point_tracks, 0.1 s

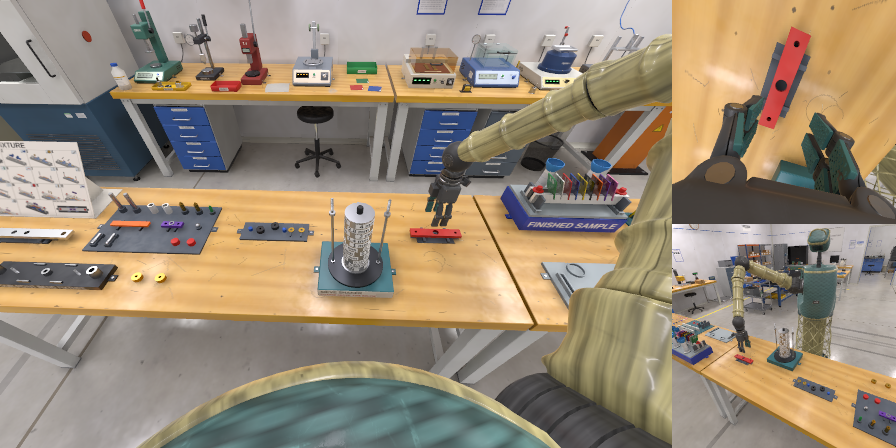R 350 -32 930, 0 70 71, 4 71 -70, 62. Base. Head -15 46. Camera 782, 0 -69 -72
0: (445.6, 186.5, 0.845)
1: (431.8, 206.1, 0.959)
2: (439.0, 222.3, 0.902)
base: (0.000, 0.000, 0.000)
head: (-0.264, 0.805)

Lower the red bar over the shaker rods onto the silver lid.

0: (448.2, 193.4, 0.878)
1: (435.2, 211.3, 0.993)
2: (440.8, 227.4, 0.936)
